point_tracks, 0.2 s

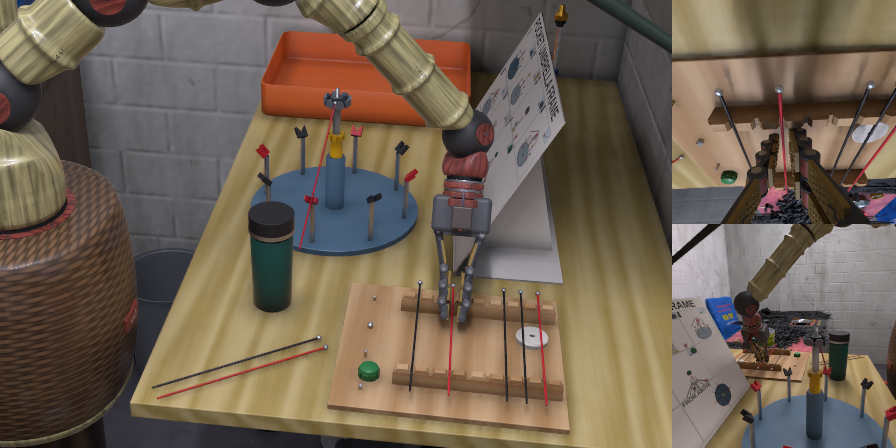R 187 134 1574, -8 100 3, 99 8 -10, 13. Camera 1831, 2 -85 -52
0: (458.8, 232.2, 1.570)
1: (442.1, 306.3, 1.576)
2: (462.9, 308.2, 1.572)

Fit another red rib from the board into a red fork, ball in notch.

0: (458.2, 231.9, 1.570)
1: (441.4, 305.9, 1.576)
2: (462.2, 307.8, 1.572)
